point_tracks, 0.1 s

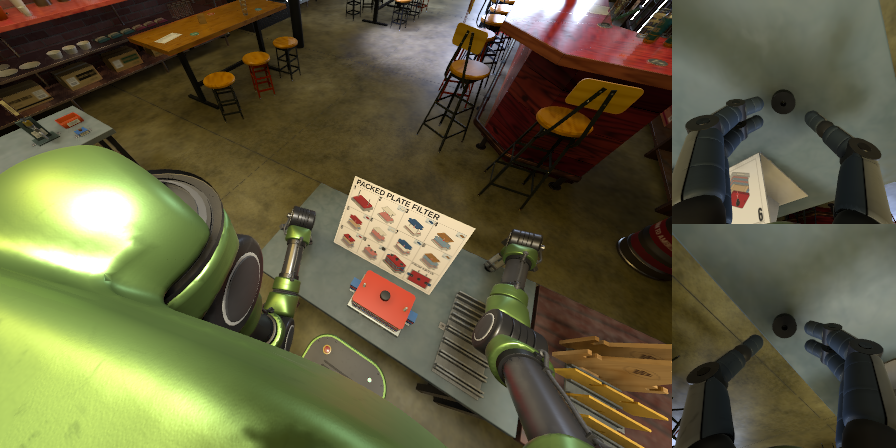R 629 154 882, 0 55 83, -88 39 -26, 46, tips 0 -32 145, 12 31 147, -12 31 147. L -131 50 950, 0 55 84, -31 -80 52, 46, tips 0 32 145, 12 -30 147, -12 -31 147. Base. Camera 881, 0 -55 -84
0: (515.3, 248.2, 0.782)
1: (500.7, 258.5, 0.890)
2: (489.0, 265.8, 0.873)
3: (0.000, -0.032, 0.145)
4: (0.012, 0.031, 0.147)
5: (-0.012, 0.031, 0.147)
10: (300.4, 218.9, 0.850)
11: (302.3, 228.5, 0.967)
12: (306.0, 241.3, 0.933)
13: (0.000, 0.032, 0.145)
14: (0.012, -0.030, 0.147)
15: (-0.012, -0.031, 0.147)
base: (0.000, 0.000, 0.000)

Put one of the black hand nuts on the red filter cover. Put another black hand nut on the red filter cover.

0: (511.9, 250.6, 0.798)
1: (497.9, 260.4, 0.906)
2: (486.4, 267.7, 0.889)
3: (0.000, -0.032, 0.146)
10: (301.2, 221.4, 0.867)
11: (302.9, 230.5, 0.985)
12: (306.6, 243.2, 0.950)
13: (0.000, 0.033, 0.145)
14: (0.012, -0.031, 0.147)
